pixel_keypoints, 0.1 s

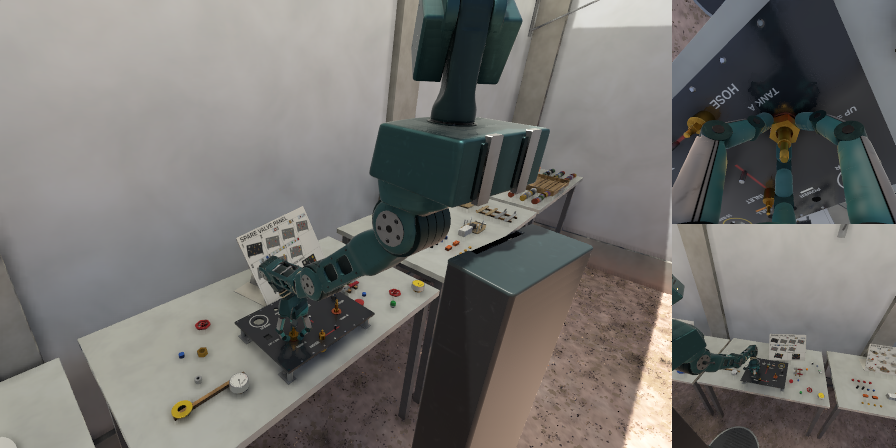R -138 360 1167, -4 91 42, -93 -18 32, 29, tips 0 -22 153, 20 12 153, -20 11 153. Base. Camera 899, 4 -91 -42

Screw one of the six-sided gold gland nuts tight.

R457618501466662507448661494t500498499i501501499m499501499 B500500500
